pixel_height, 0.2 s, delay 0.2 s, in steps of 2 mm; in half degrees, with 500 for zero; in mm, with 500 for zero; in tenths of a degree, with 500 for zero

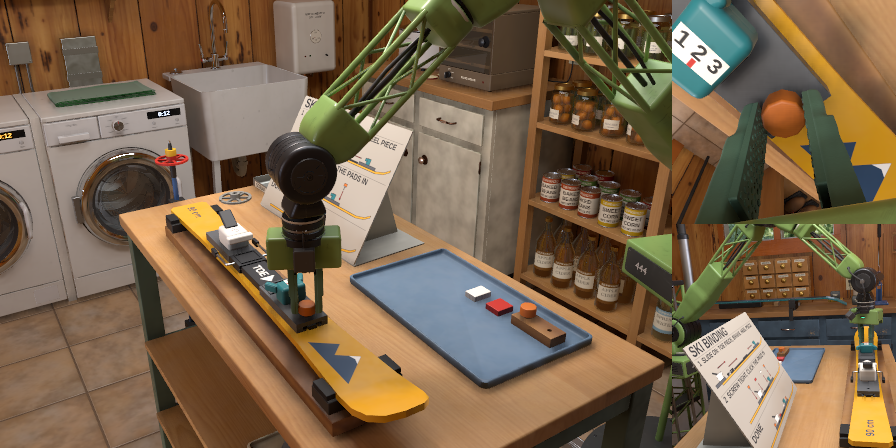R -58 543 890, 0 100 0, 100 0 4, 26. Base. Camera 1487, -1 40 92, 100 2 0

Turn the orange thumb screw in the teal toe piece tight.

R306310472500573500491 B500500500
